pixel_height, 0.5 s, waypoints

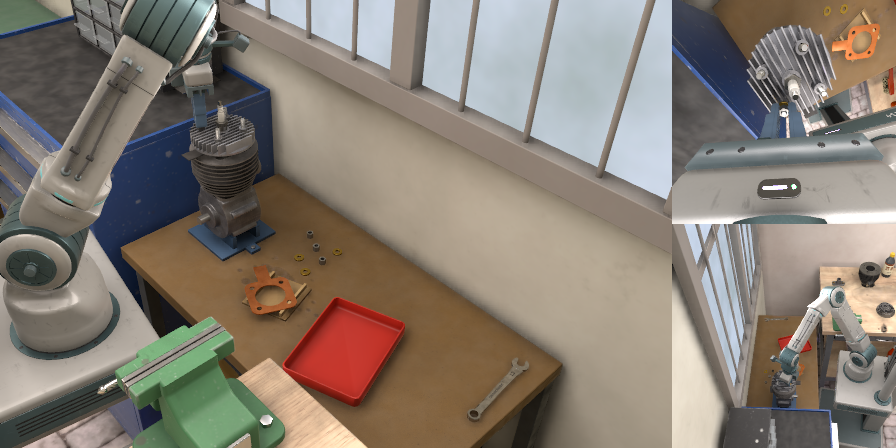R -245 667 1175, 0 100 0, 30 0 -95, 12. Base. Camera 943, 1 61 79, 100 -2 0

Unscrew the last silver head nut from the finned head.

R199117277501376501488 B500500500
